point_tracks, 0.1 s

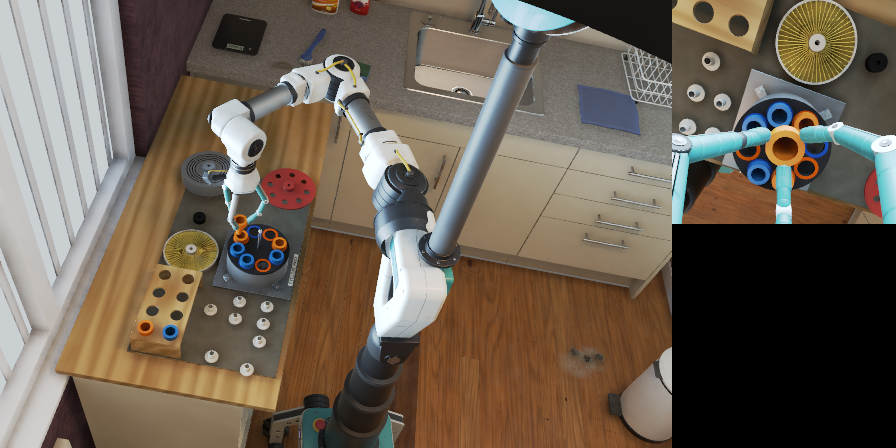R -249 -10 1779, -15 63 77, 29 -71 64, 32, tips 0 -21 198, 19 12 199, -21 12 199. Base. Camera 1610, 14 -62 -77
0: (240.6, 188.5, 1.687)
1: (234.6, 226.6, 1.762)
2: (242.4, 212.2, 1.796)
3: (0.000, -0.021, 0.198)
4: (0.019, 0.012, 0.199)
5: (-0.021, 0.012, 0.199)
base: (0.000, 0.000, 0.000)

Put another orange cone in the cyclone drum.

0: (265.0, 181.0, 1.725)
1: (260.1, 216.8, 1.805)
2: (264.1, 206.4, 1.829)
3: (0.000, -0.009, 0.195)
4: (0.002, 0.004, 0.193)
5: (-0.004, 0.003, 0.193)
